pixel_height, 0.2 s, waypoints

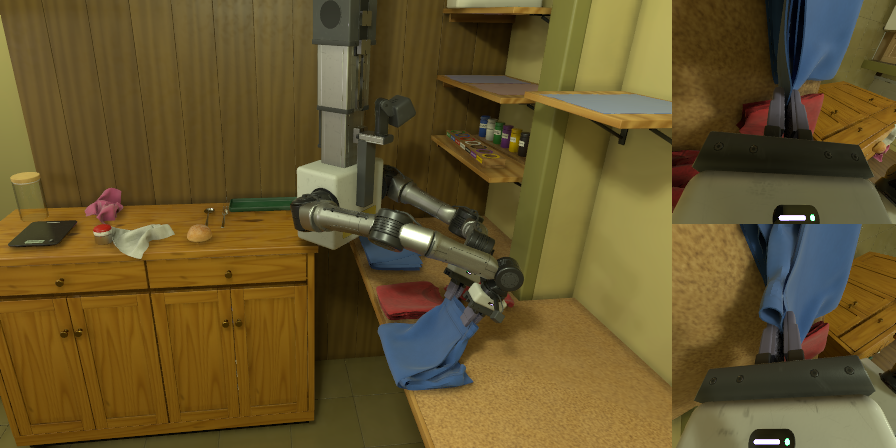R 378 772 1153, -49 87 4, -87 -48 -13, 5. L 359 772 1280, -44 85 -28, -89 -46 -3, 5. Base. Camera 891, 1 39 92, 100 -2 0

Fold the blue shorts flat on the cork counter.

R469325100499499503497 L453300100499500503495 B500500500
